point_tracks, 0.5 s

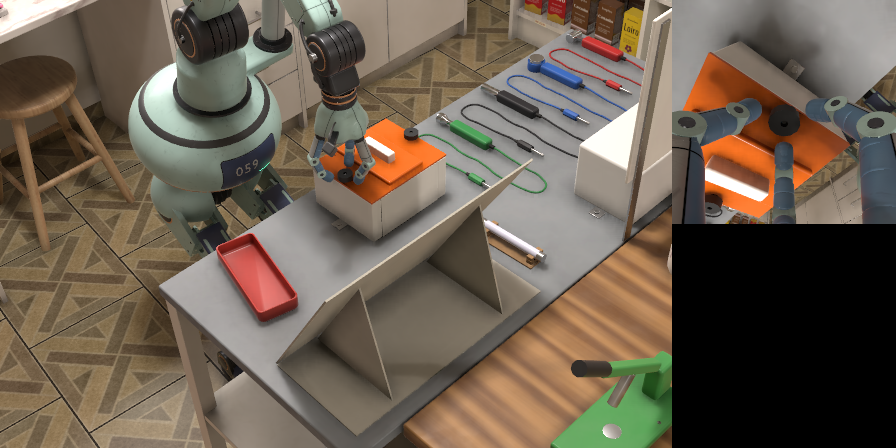R 16 -95 1736, 7 74 67, -74 -41 53, 43, tips 0 -30 146, 25 15 146, -25 15 146. Base. Camera 1218, -7 -74 -67
0: (339.8, 114.2, 1.656)
1: (357.4, 176.2, 1.719)
2: (331.1, 162.7, 1.753)
3: (0.000, -0.030, 0.146)
4: (0.025, 0.015, 0.146)
5: (-0.025, 0.015, 0.146)
base: (0.000, 0.000, 0.000)

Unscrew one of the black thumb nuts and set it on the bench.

0: (340.1, 117.7, 1.661)
1: (357.9, 179.5, 1.724)
2: (331.4, 165.8, 1.758)
4: (0.026, 0.015, 0.146)
5: (-0.026, 0.015, 0.146)
